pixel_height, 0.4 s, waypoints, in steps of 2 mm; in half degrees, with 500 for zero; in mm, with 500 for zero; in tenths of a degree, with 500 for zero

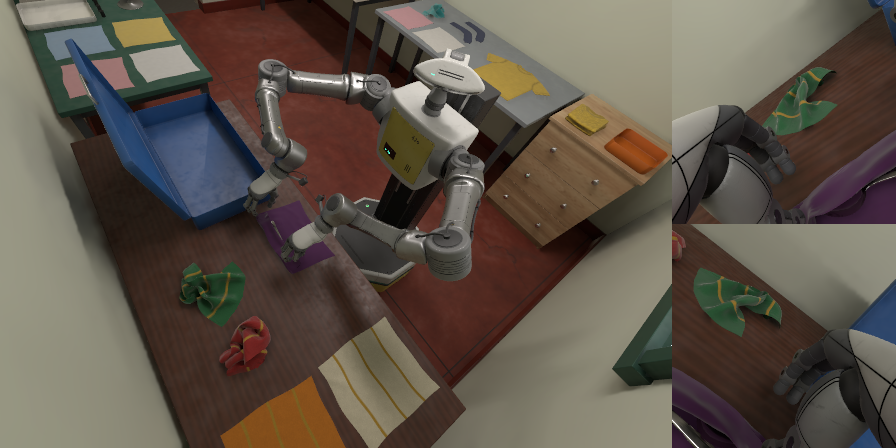R -137 903 616, -8 100 -6, -81 -10 -58, 44, tips 14 21 134, 25 81 136, 7 81 136, -11 44 71. L -12 921 456, -16 98 -11, 80 20 57, 33, tips 15 -26 134, 26 -76 135, 7 -76 136, -11 -43 71. Base. Camera 1776, 12 84 53, 99 -14 0

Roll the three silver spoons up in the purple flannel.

R258209437506497493501t500500500i500499500m500500500r500500500 L291252433508503488501t500500500i500500500m500500500r500500500 B500500500
